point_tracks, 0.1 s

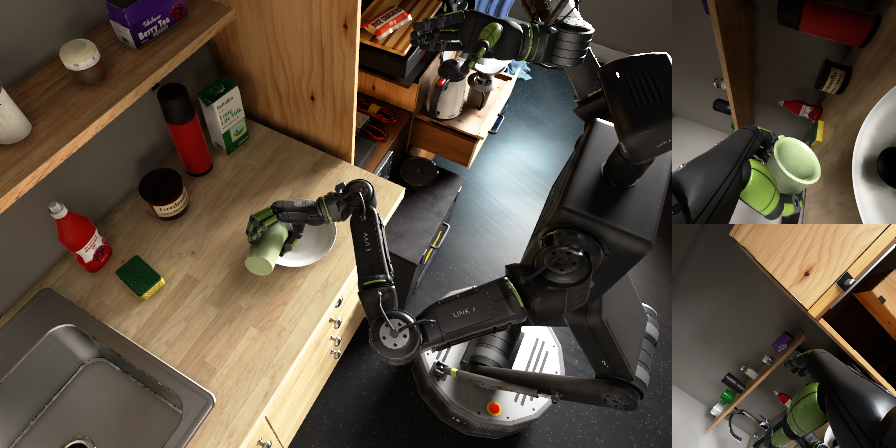R 174 -289 772, -82 50 -29, -58 -70 41, 96, tips 15 -12 123, 21 106 124, 4 106 125, -13 107 122, -28 104 102. L -147 40 1019, -57 78 26, 82 51 27, 59, tips 15 -10 124, 21 -84 125, 4 -84 125, -13 -82 122, -28 -81 109. Camera 990, 0 -56 -83
0: (493.5, 18.8, 0.807)
1: (465.5, 66.4, 0.748)
2: (417.9, 27.7, 0.796)
3: (0.015, -0.012, 0.123)
4: (0.021, 0.106, 0.124)
5: (0.004, 0.106, 0.125)
6: (-0.013, 0.107, 0.122)
7: (-0.028, 0.104, 0.102)
10: (297.4, 197.4, 0.987)
11: (282.5, 250.4, 1.029)
12: (251.3, 232.4, 1.008)
13: (0.015, -0.010, 0.124)
14: (0.021, -0.084, 0.125)
15: (0.004, -0.084, 0.125)
16: (-0.013, -0.082, 0.122)
17: (-0.028, -0.081, 0.109)

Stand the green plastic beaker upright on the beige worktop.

0: (493.4, 18.9, 0.807)
1: (465.3, 66.4, 0.748)
2: (417.8, 27.7, 0.796)
10: (295.1, 204.7, 0.964)
11: (277.1, 253.6, 1.016)
12: (251.2, 241.2, 0.991)
13: (0.015, -0.025, 0.123)
14: (0.021, -0.077, 0.125)
15: (0.004, -0.078, 0.125)
16: (-0.012, -0.081, 0.122)
